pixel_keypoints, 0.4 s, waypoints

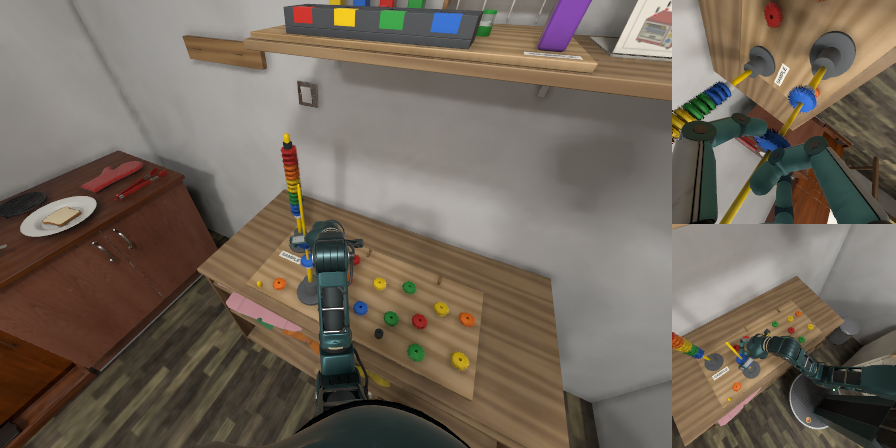R -74 65 719, -43 23 87, -49 75 -44, 47, tips 0 -30 142, -19 -11 99, -38 22 153. Base. Head 23 45. Camera 831, 0 -71 -70

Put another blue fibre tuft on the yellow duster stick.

R486550559480544551468563567t500504498i500500500m507496500 B500500501 E500503
